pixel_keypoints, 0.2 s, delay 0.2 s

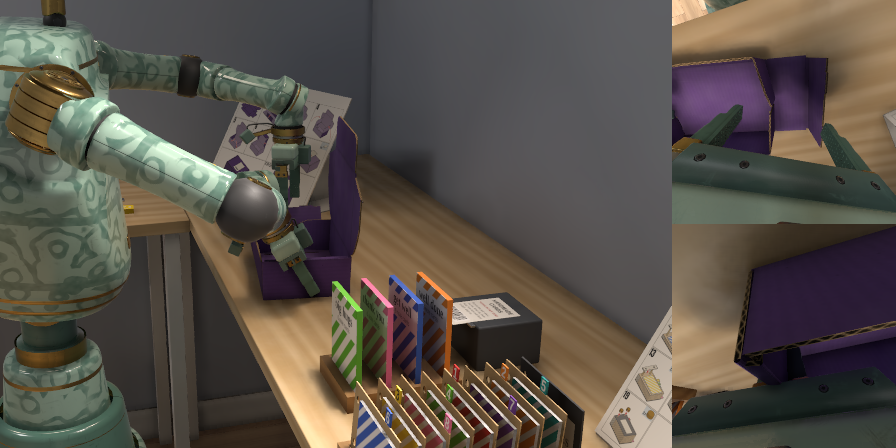R -45 115 1657, 47 81 35, -15 -32 94, 9. L -98 -53 1880, 0 96 28, 15 -27 95, 110. Base. Camera 647, 1 -95 -31

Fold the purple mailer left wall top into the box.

R444519501477600502476593499 L453412513450483514457508511 B500500500
